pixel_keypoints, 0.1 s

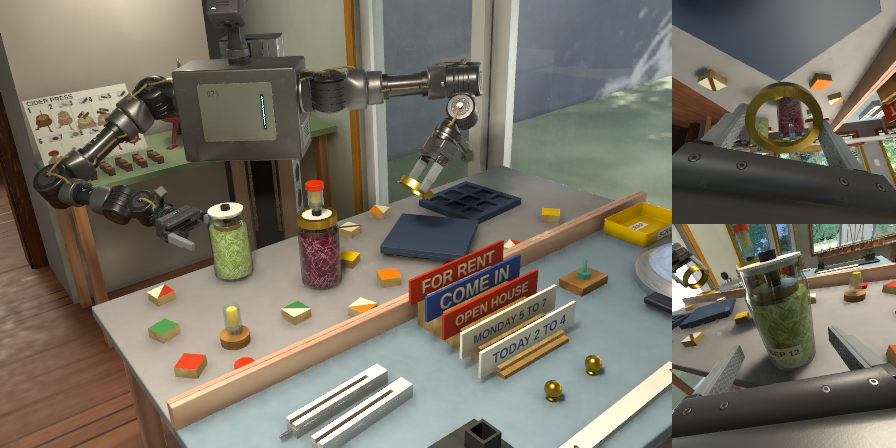R -315 28 1553, 84 33 -43, -53 38 -75, 110. L 198 -96 1546, -53 85 1, 24 16 -96, 89. Base. Camera 737, -6 -91 -41

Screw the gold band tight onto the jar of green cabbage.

R336492500389501500353532500 L583373496562438505550428497 B500500500
